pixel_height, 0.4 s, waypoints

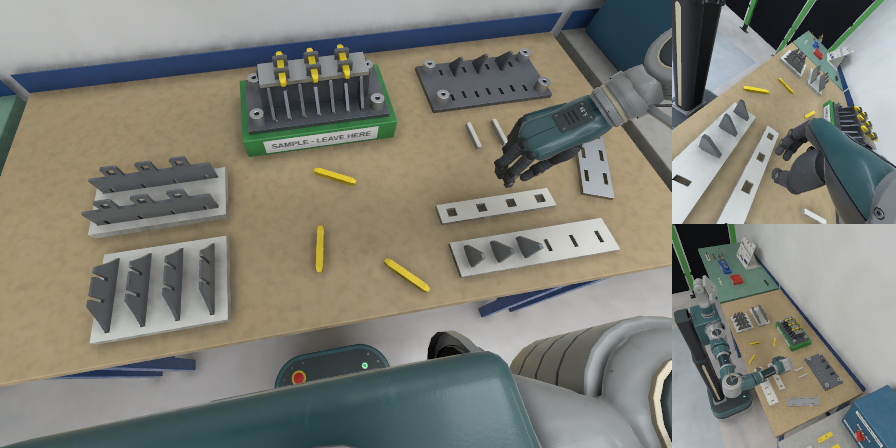R 307 439 304, -4 100 1, -99 -3 -15, 18, tips 15 31 125, 24 63 126, 7 63 126, -10 40 66, -22 39 59. Base. Head -10 64. Camera 536, 0 90 44, 100 0 0

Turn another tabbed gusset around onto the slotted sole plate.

R545233084498500505501t500499500i500501500m500501500r500500500l500500500 B500500500 E500499
